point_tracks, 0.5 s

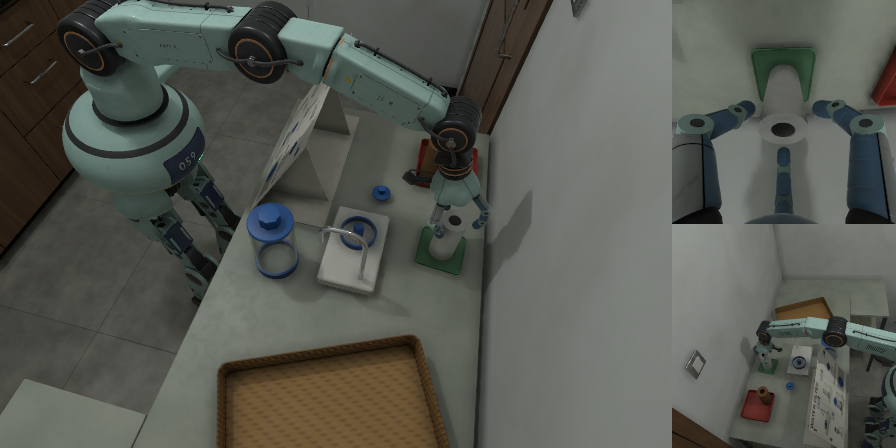R 254 -8 860, 21 62 76, 75 -59 28, 74, tips 0 -45 146, 39 22 147, -39 22 147. Base. Camera 828, 3 -56 -83
0: (454.0, 179.9, 0.769)
1: (438.2, 232.2, 0.847)
2: (467.4, 206.4, 0.873)
3: (0.000, -0.045, 0.146)
4: (0.039, 0.022, 0.147)
5: (-0.039, 0.022, 0.147)
base: (0.000, 0.000, 0.000)

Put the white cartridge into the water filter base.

0: (451.7, 185.1, 0.782)
1: (441.9, 231.4, 0.864)
2: (460.2, 215.2, 0.881)
3: (0.000, -0.027, 0.144)
4: (0.019, 0.011, 0.142)
5: (-0.019, 0.011, 0.142)
